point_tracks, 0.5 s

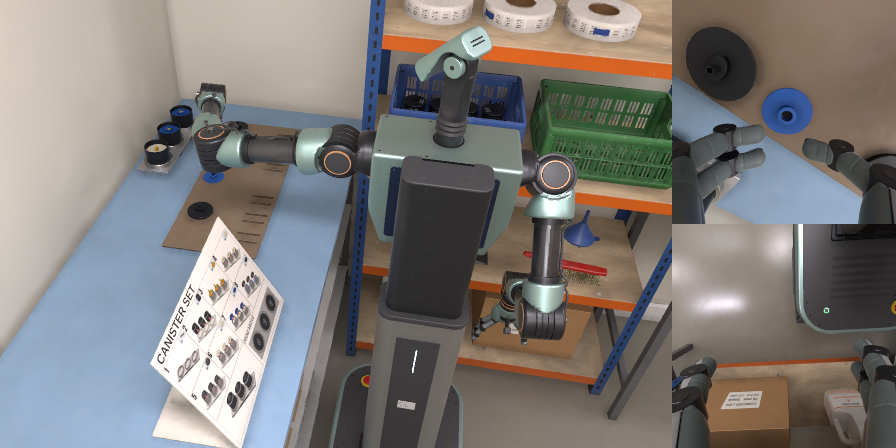R 495 343 1897, -4 75 66, -99 -14 10, 126, tips 0 -75 146, 12 74 147, -12 74 147. L -390 -193 1950, -16 75 64, 44 63 -64, 31, tips 0 24 130, 12 -24 131, -12 -23 131. Base. Camera 2070, 3 -75 -66
0: (506.8, 310.2, 1.817)
1: (522.7, 340.0, 1.889)
2: (473.9, 332.4, 1.904)
3: (0.000, -0.075, 0.146)
4: (0.012, 0.074, 0.147)
5: (-0.012, 0.074, 0.147)
10: (210.8, 128.4, 1.873)
11: (212.3, 165.8, 1.934)
12: (207.2, 156.6, 1.966)
13: (0.000, 0.024, 0.130)
14: (0.012, -0.024, 0.131)
15: (-0.012, -0.023, 0.131)
base: (0.000, 0.000, 0.000)

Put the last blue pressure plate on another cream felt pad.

0: (506.7, 310.1, 1.817)
1: (522.7, 339.9, 1.889)
2: (473.9, 332.4, 1.904)
10: (211.0, 133.2, 1.882)
11: (212.5, 170.3, 1.942)
12: (207.4, 161.0, 1.975)
15: (-0.012, -0.024, 0.131)
